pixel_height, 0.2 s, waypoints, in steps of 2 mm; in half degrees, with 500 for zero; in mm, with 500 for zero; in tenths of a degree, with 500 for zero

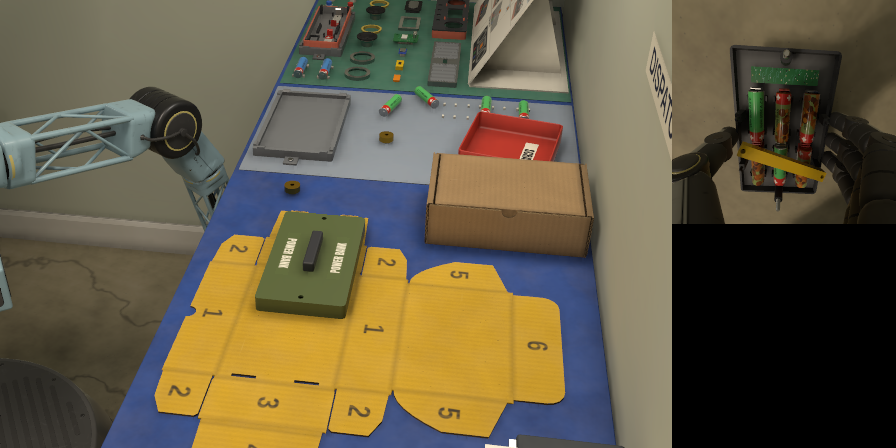R -218 1535 1658, 0 100 0, 81 -1 59, 116, tips 0 -74 176, 30 66 178, 0 66 178, -30 66 178. Base. Camera 1610, 0 57 82, 100 0 0

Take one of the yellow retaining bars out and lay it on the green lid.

R239355047500495500485t500528501i500483500m500484500r500486500
